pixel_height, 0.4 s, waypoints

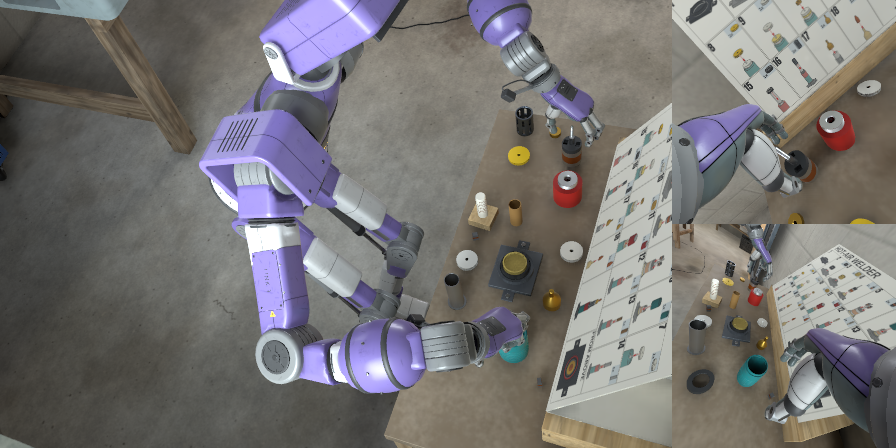R -32 1343 573, 1 100 0, 78 -1 63, 72, tips 15 3 124, 24 90 126, 7 90 126, -10 40 66. L 170 1432 1074, 2 100 -1, -86 2 52, 64, tips 15 -7 124, 24 -87 125, 6 -87 125, -10 -40 66. Base. Camera 1527, -20 82 53, 97 23 0

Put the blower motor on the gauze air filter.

R496344184500500500501t500500500i500500500r500500500 L571142062500500500486t500493500i500508500m500508500r500500500 B500500500
